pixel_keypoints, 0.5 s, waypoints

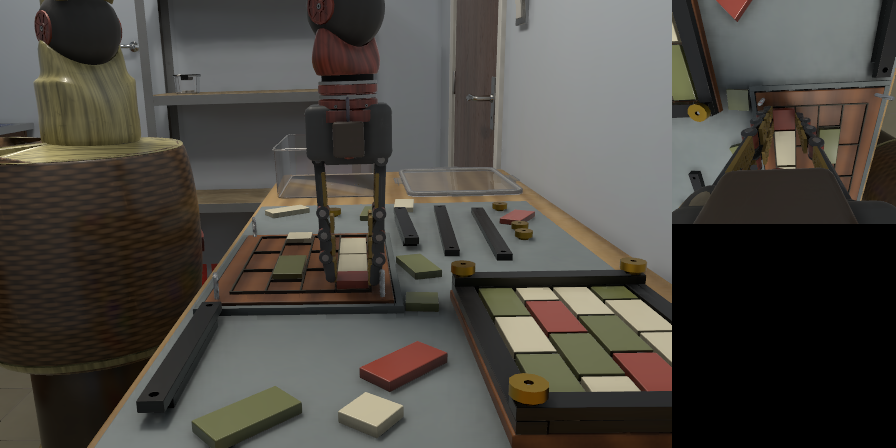R 19 44 708, 3 97 24, -100 2 4, 35. Camera 268, -3 -97 -24

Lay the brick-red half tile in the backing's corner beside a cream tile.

R512405502546559500485561502
